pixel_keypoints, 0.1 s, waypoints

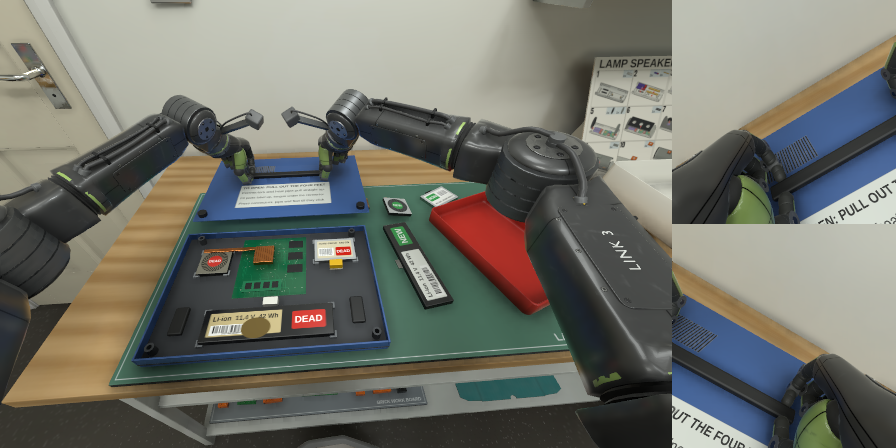R -34 -121 678, -18 72 67, -7 -68 73, 4, tips 17 32 107, 18 59 109, 6 45 63, -10 42 56, -22 42 51. L -206 -111 669, 17 71 69, 7 69 -72, 5, tips 18 -33 107, 18 -59 108, 7 -45 62, -10 -42 56, -22 -42 51. Base. Head -7 43. Camera 1207, 0 -73 -68

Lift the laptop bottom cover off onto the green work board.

R493374542486443536485437528t501512493i502487493m500500500r500500500l500500500 L399382543418449538419443530t501488493i502513493m500501501r500500500l501500501 B500500500 E497499
